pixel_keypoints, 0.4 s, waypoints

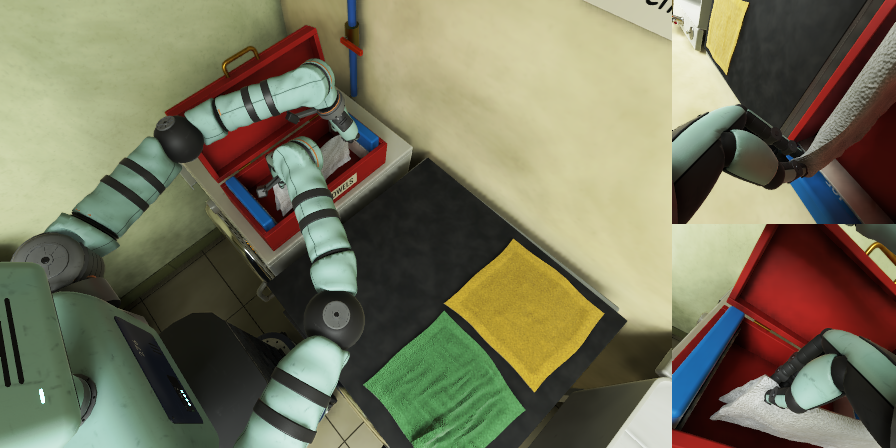R -136 -103 813, -7 48 88, -46 -80 40, 2, tips 11 27 105, 16 42 105, 3 41 107. L 26 -224 860, 5 -11 99, -74 -67 -3, 0, tips 16 -26 105, 22 -39 105, 4 -38 104. Base. Camera 1693, -7 -43 -90

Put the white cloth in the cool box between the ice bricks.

R441408578445452575442445570t504517495i500488495m501493496 L510383582503378566510389571t499483495i494510496m500503498 B500500500
